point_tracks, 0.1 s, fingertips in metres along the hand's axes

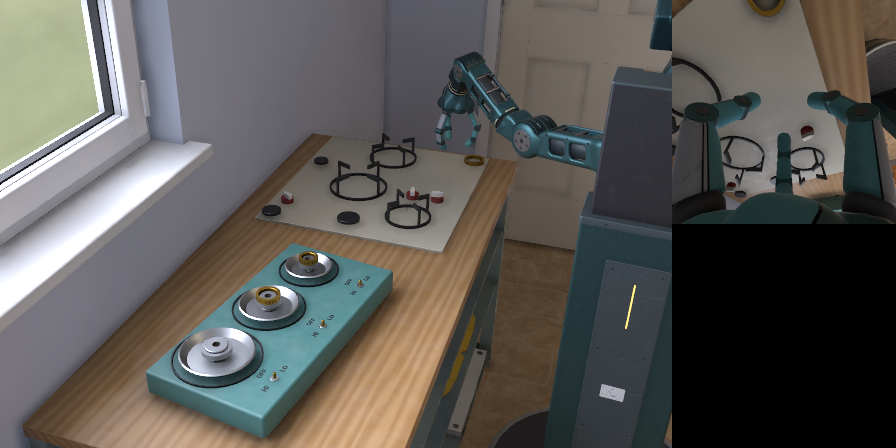R 323 -230 2180, 1 87 49, 22 48 -85, 63, tips 0 -39 152, 34 20 152, -35 20 153. Base. Camera 1004, -1 -87 -49
0: (455.5, 98.0, 2.121)
1: (447.5, 133.6, 2.215)
2: (457.8, 145.4, 2.145)
3 thumb: (0.000, -0.039, 0.152)
4 index: (0.034, 0.020, 0.152)
5 middle: (-0.035, 0.020, 0.153)
base: (0.000, 0.000, 0.000)

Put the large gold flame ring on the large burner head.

0: (455.4, 98.0, 2.119)
1: (447.4, 133.6, 2.214)
2: (457.7, 145.3, 2.144)
base: (0.047, -0.001, -0.027)
